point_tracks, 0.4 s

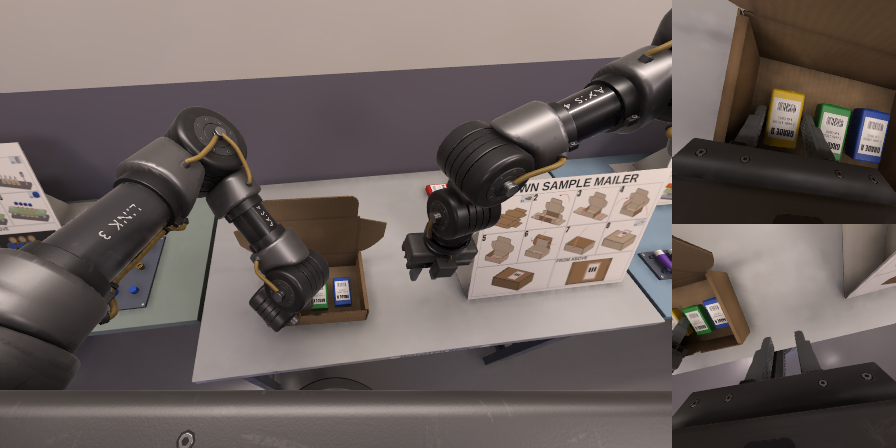R 177 100 563, 0 58 82, 100 -6 4, 30. L -108 175 690, -3 18 98, 100 -6 4, 50. Base. Head 0 54. Camera 687, 0 -58 -81
0: (441.3, 241.3, 0.465)
1: (410.5, 273.3, 0.561)
2: (435.1, 271.6, 0.564)
10: (284.2, 297.7, 0.573)
11: (305.5, 292.9, 0.692)
12: (277.3, 294.7, 0.689)
base: (0.000, 0.000, 0.000)
head: (0.000, 0.951)

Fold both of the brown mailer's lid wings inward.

0: (441.3, 241.3, 0.464)
1: (410.5, 273.3, 0.561)
2: (435.1, 271.6, 0.564)
10: (279.1, 285.2, 0.523)
11: (303.1, 282.8, 0.642)
12: (272.6, 284.4, 0.640)
